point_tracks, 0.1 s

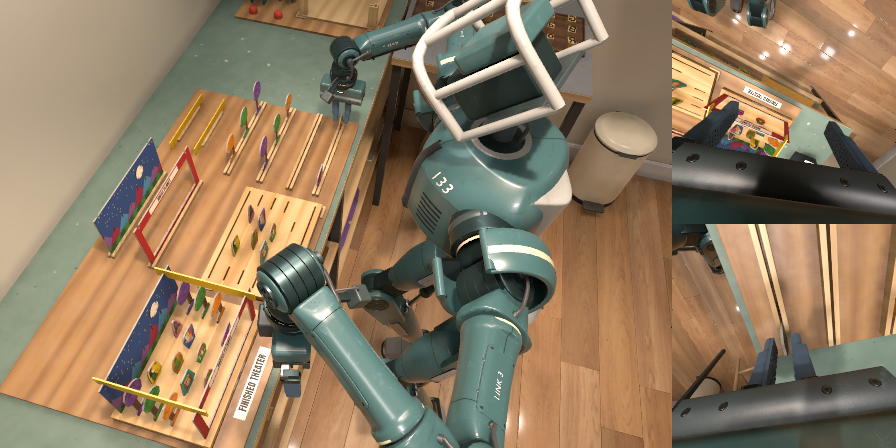R 14 -292 1423, -3 58 81, -96 -23 13, 19. L -58 181 751, -4 58 81, -1 81 -58, 110. Base. Camera 1046, 4 -58 -81
0: (342.2, 81.1, 1.326)
1: (347.2, 117.8, 1.421)
2: (333.4, 114.9, 1.426)
10: (292.1, 311.6, 0.654)
11: (292.0, 393.5, 0.714)
12: (297.1, 307.6, 0.789)
base: (0.000, 0.000, 0.000)

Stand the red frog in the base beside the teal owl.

0: (342.1, 81.2, 1.327)
1: (346.9, 117.9, 1.422)
2: (333.2, 115.0, 1.427)
10: (292.1, 311.6, 0.654)
11: (292.1, 393.5, 0.714)
12: (297.1, 307.6, 0.789)
